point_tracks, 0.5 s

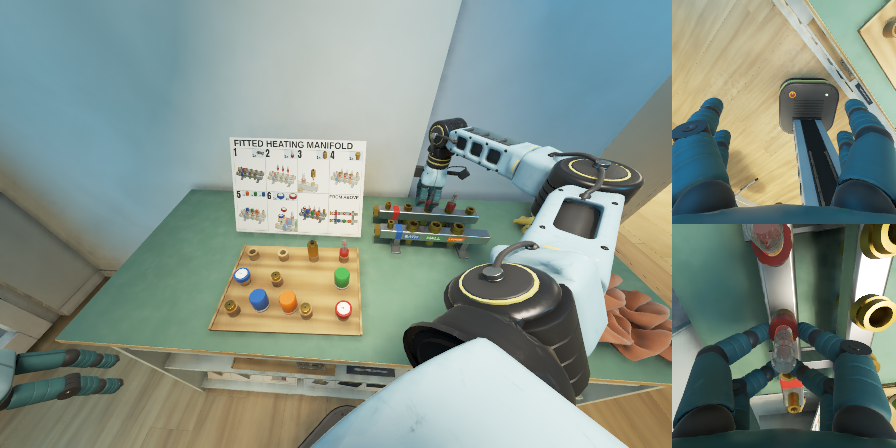R 281 -69 715, 0 73 69, -20 67 -71, 20, tips 19 -18 130, 19 18 131, -19 6 127, -19 -4 127. L -347 224 261, 0 72 69, 75 -46 48, 112, tips 19 66 131, 19 -66 131, -19 -66 131, -19 66 131. Base. Head -41 44. Camera 550, 0 -72 -69
0: (434.4, 167.9, 0.633)
1: (422.5, 197.8, 0.730)
2: (423.5, 205.4, 0.701)
3: (0.019, -0.018, 0.130)
4: (0.019, 0.018, 0.131)
5: (-0.019, 0.006, 0.127)
6: (-0.019, -0.004, 0.127)
10: (-101.7, 395.8, 0.178)
11: (107.0, 371.7, 0.292)
12: (-52.0, 471.1, 0.229)
13: (0.019, 0.066, 0.131)
14: (0.019, -0.066, 0.131)
15: (-0.019, -0.066, 0.131)
16: (-0.019, 0.066, 0.131)
base: (0.000, 0.000, 0.000)
head: (-0.720, 0.762)

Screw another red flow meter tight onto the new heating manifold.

0: (435.2, 166.5, 0.637)
1: (424.7, 198.1, 0.727)
2: (422.6, 202.1, 0.712)
3: (0.018, 0.007, 0.118)
4: (0.020, -0.022, 0.106)
5: (-0.019, -0.021, 0.108)
6: (-0.019, 0.023, 0.108)
10: (-102.3, 396.4, 0.178)
11: (107.0, 371.9, 0.292)
12: (-52.2, 471.4, 0.229)
